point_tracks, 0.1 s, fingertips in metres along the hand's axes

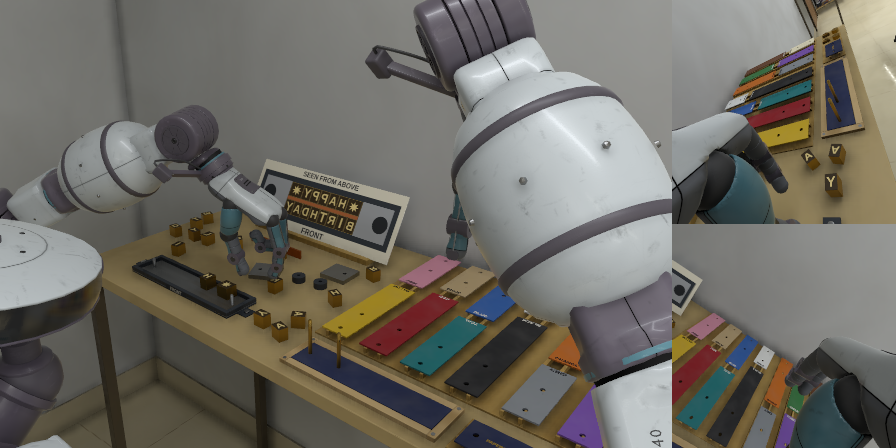R 174 1 725, -1 93 38, 64 -29 71, 119, tips 21 -14 152, 30 130 154, 6 130 155. L -133 73 1089, 2 93 37, -97 -7 22, 18, tips 21 -31 153, 23 -85 155, 9 -54 93. Base. Camera 562, 1 -92 -38
0: (499.5, 119.7, 0.680)
1: (457.1, 243.0, 0.676)
2: (515.5, 207.7, 0.774)
3 thumb: (0.021, -0.014, 0.152)
4 index: (0.030, 0.130, 0.154)
5 middle: (0.006, 0.130, 0.155)
10: (252.4, 199.4, 1.045)
11: (246.6, 264.8, 1.093)
12: (267.7, 266.7, 1.085)
13 thumb: (0.021, -0.031, 0.153)
14 index: (0.023, -0.085, 0.155)
15 middle: (0.009, -0.054, 0.093)
base: (0.000, 0.000, 0.000)

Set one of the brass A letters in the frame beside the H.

0: (499.4, 119.3, 0.679)
1: (457.0, 242.8, 0.675)
2: (515.4, 207.4, 0.774)
10: (274.7, 214.0, 1.023)
11: (268.2, 280.6, 1.071)
12: (290.4, 281.1, 1.067)
13 thumb: (0.022, -0.031, 0.153)
